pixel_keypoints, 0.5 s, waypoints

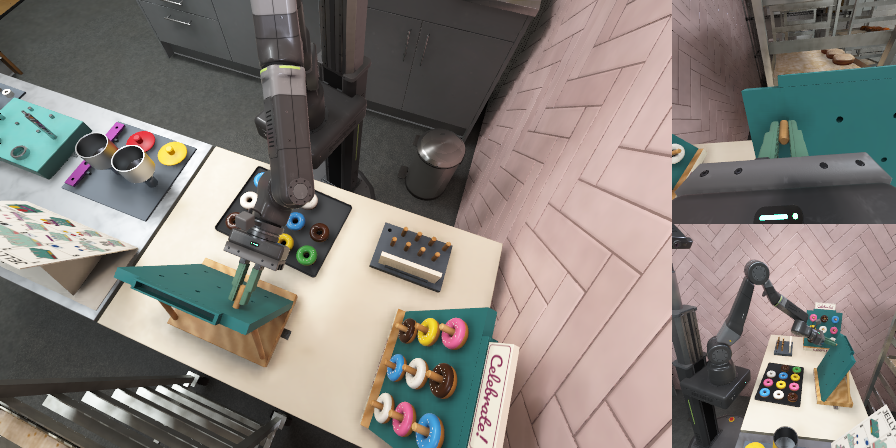R -186 140 630, -34 94 -4, -93 -33 16, 13. Base. Camera 888, -1 -41 -91

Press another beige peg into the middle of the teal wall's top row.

R430501503419595502398581505 B500500500
